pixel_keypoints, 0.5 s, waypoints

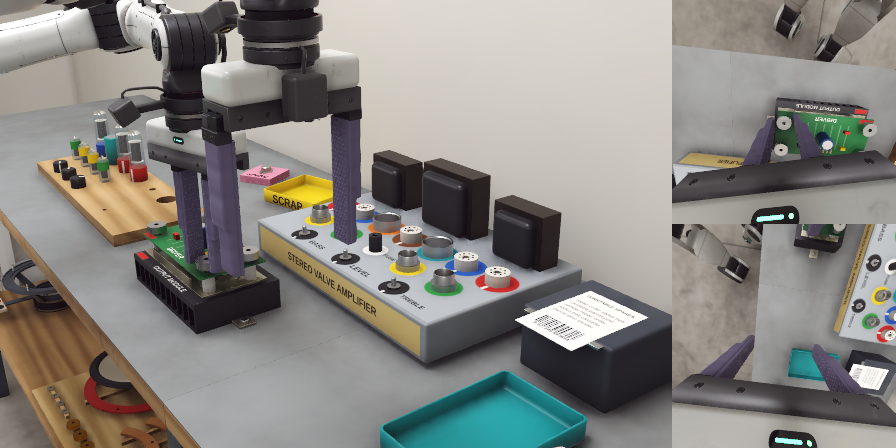R -41 18 703, 3 93 36, 83 -22 52, 108. L -159 40 949, 3 93 36, -75 -22 62, 35. Camera 1288, -3 -93 -36

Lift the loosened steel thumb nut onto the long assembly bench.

R448334500392553500512504500 L362408501380536508361561492
